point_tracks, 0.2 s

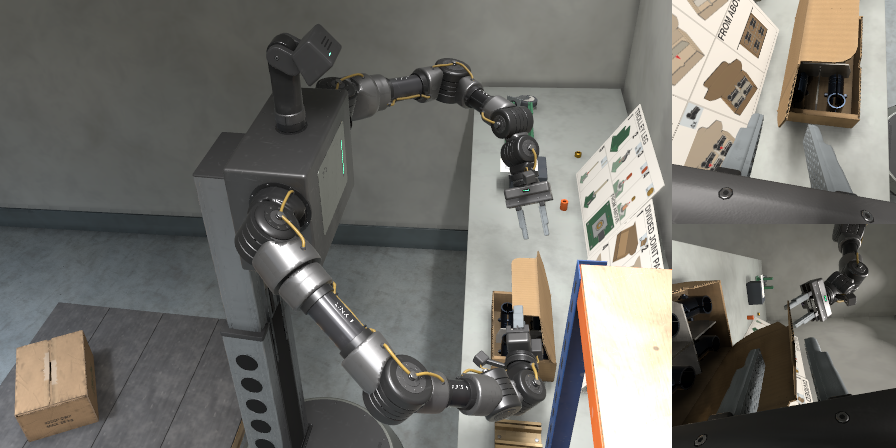R 411 211 1640, 17 -62 77, -26 -78 -57, 40. L 500 22 1835, 17 98 -9, -91 19 36, 40. Base. Camera 1394, -7 -78 -62
0: (519.8, 358.4, 1.548)
1: (520.1, 326.9, 1.657)
2: (517.1, 308.0, 1.623)
10: (525.5, 184.9, 1.845)
11: (522.8, 234.0, 1.846)
12: (546.9, 229.5, 1.824)
base: (0.000, 0.000, 0.000)

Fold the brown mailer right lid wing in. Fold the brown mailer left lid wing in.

0: (520.0, 371.9, 1.513)
1: (520.5, 340.9, 1.624)
2: (519.5, 321.0, 1.590)
10: (525.4, 184.9, 1.845)
11: (522.7, 234.0, 1.845)
12: (546.8, 229.5, 1.823)
